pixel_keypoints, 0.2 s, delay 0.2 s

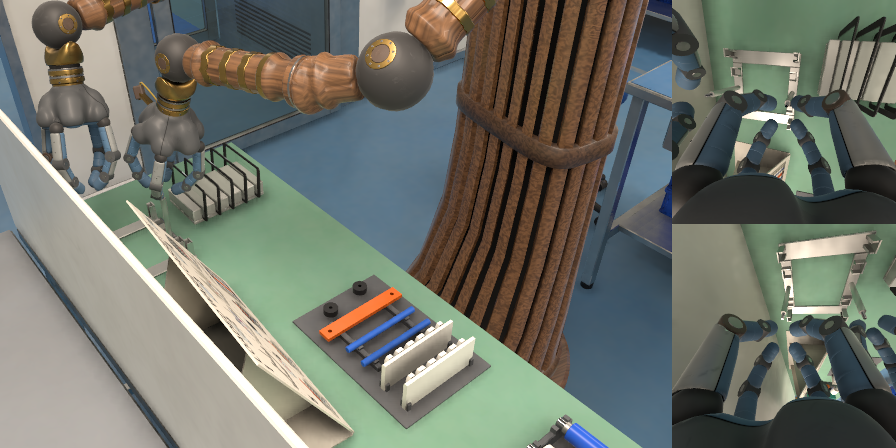R -465 -78 1304, 8 96 29, 97 -1 -24, 31, tips 0 -26 178, 24 0 177, 0 24 177, -24 0 177. L -342 -80 1377, -26 72 64, 5 -65 75, 36, tips 0 28 179, 28 0 178, 0 -28 178, -28 0 178. Base. Camera 928, 0 -79 -62

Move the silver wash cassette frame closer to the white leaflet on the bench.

R241386512240482508267479510t500499501i504500501m500504501r496500501 L332369507329426508320454505t500500499i500500500m500500500r500500500 B500500500
